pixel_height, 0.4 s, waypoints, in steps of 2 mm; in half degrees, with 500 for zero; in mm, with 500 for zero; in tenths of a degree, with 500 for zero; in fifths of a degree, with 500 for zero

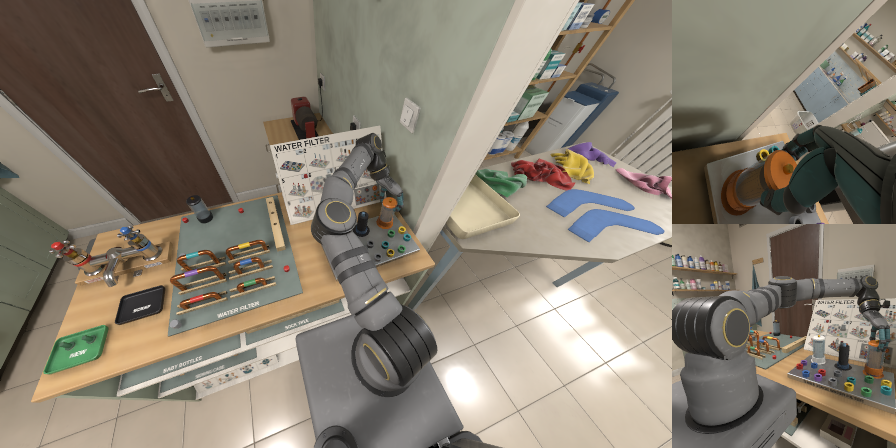R 189 567 553, 1 100 1, 76 0 -65, 43, tips 11 12 104, 17 67 106, 3 67 106. Base. Head -19 51. Camera 1543, 0 78 63, 100 0 0

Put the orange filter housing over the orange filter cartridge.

R389202488499549501485t505520496i499486498m501491498 B500500500
